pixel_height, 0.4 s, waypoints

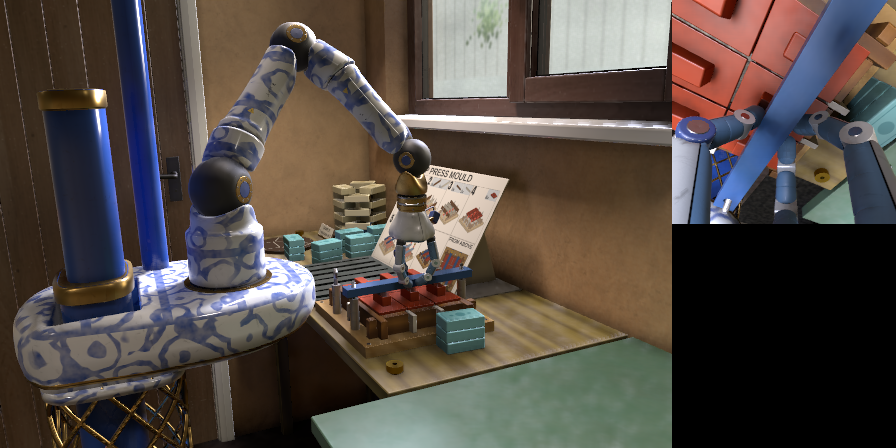R 139 375 1143, -2 100 3, 36 3 -93, 23, tips 0 -27 147, 12 10 144, -12 10 143. Base. Camera 468, -1 21 98, 100 4 0

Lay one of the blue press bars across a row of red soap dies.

R410282086501500500485t500524489i500484496m500484495 B500500500
